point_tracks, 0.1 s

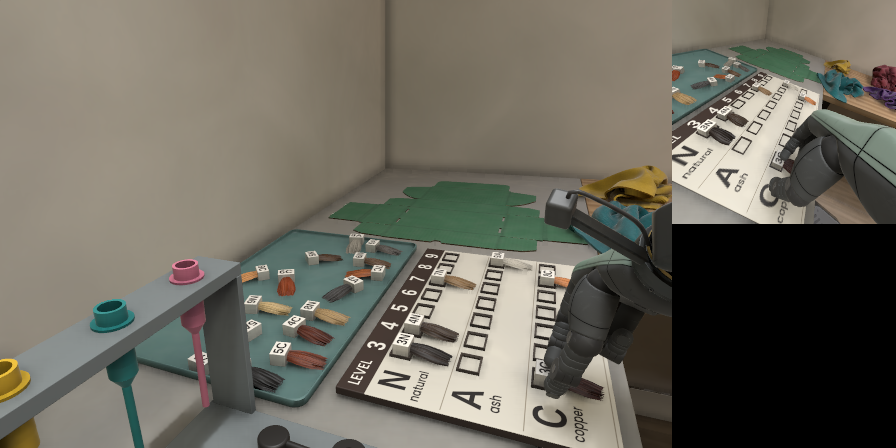R 228 147 478, -28 89 36, 42 -23 88, 17, tips 19 30 148, 21 81 149, 8 53 89, -14 48 80. Base. Camera 1149, -3 -95 -32
0: (615.4, 266.3, 0.435)
1: (556.7, 375.0, 0.462)
2: (556.5, 357.0, 0.495)
3: (0.019, 0.030, 0.148)
4: (0.021, 0.081, 0.149)
5: (0.008, 0.053, 0.089)
6: (-0.014, 0.048, 0.080)
base: (0.000, 0.000, 0.000)

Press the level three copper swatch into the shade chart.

0: (609.5, 290.0, 0.440)
1: (554.5, 398.7, 0.463)
2: (554.1, 379.4, 0.497)
4: (0.020, 0.082, 0.150)
5: (0.008, 0.052, 0.090)
